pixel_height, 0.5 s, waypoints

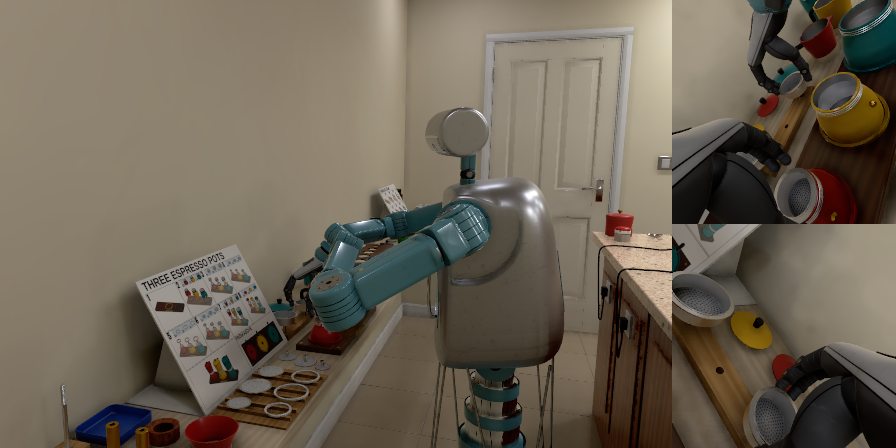R -95 490 1601, 0 100 0, -100 0 -1, 60, tips 15 9 125, 24 85 126, 6 84 126. L -27 465 1396, 3 100 -4, 67 -5 -74, 69, tips 15 -6 125, 24 -88 125, 6 -92 125. Base. Camera 551, 0 16 99, 100 0 0

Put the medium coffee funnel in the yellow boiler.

R303295077500500500499t500501500i500500500m500500500 L324312106502510501467t500484500i500520500m500521500 B500500500
